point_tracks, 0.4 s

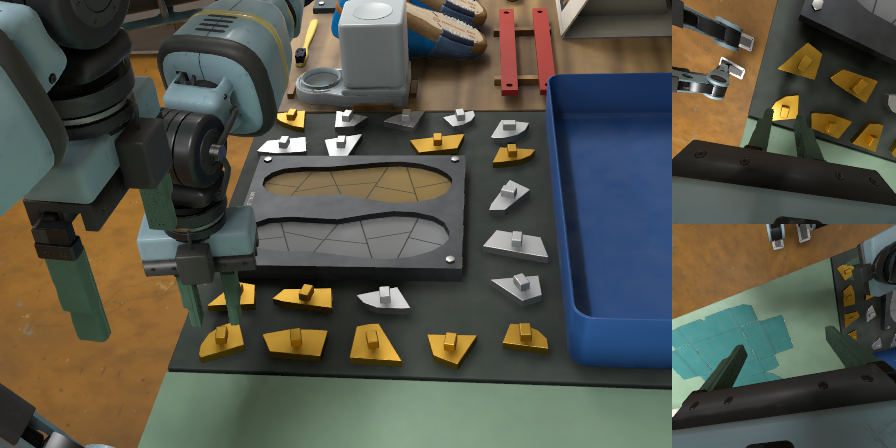R -146 29 645, 8 80 60, 23 -60 77, 110. L -128 94 975, 9 79 60, 100 -7 -6, 30. Base. Camera 695, -9 -80 -60
0: (85.0, 115.5, 0.574)
1: (86.7, 327.3, 0.596)
2: (161.9, 209.4, 0.695)
10: (194.3, 221.4, 0.903)
11: (237.7, 309.8, 0.974)
12: (191.2, 312.7, 0.976)
base: (0.000, 0.000, 0.000)

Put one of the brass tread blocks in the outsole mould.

0: (85.0, 115.6, 0.574)
1: (86.8, 327.2, 0.596)
2: (161.9, 209.5, 0.696)
10: (194.5, 224.3, 0.905)
11: (236.8, 312.4, 0.976)
12: (192.4, 315.1, 0.978)
